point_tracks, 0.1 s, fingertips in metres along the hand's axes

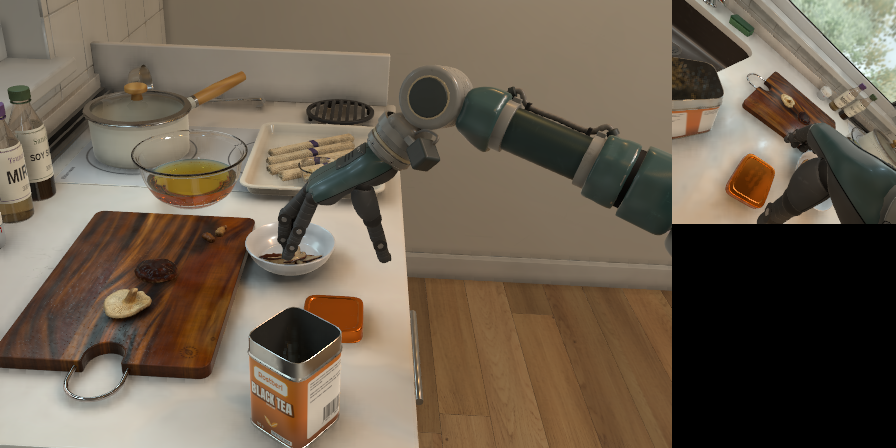R 0 33 867, -3 87 48, -100 -5 3, 96, tips 15 -12 123, 21 105 124, 4 106 125, -13 106 122, -28 104 103. Camera 1399, 3 -88 -48
0: (338.5, 159.6, 0.809)
1: (382.6, 252.6, 0.866)
2: (287.5, 247.5, 0.869)
3 thumb: (0.015, -0.012, 0.123)
4 index: (0.021, 0.105, 0.124)
5 middle: (0.004, 0.106, 0.125)
6 ring: (-0.013, 0.106, 0.122)
7 little: (-0.028, 0.104, 0.103)

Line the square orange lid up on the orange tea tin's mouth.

0: (338.8, 188.6, 0.821)
1: (378.2, 278.3, 0.877)
2: (292.7, 273.7, 0.880)
3 thumb: (0.015, 0.003, 0.126)
4 index: (0.021, 0.098, 0.126)
5 middle: (0.004, 0.102, 0.125)
6 ring: (-0.013, 0.103, 0.122)
7 little: (-0.028, 0.101, 0.104)
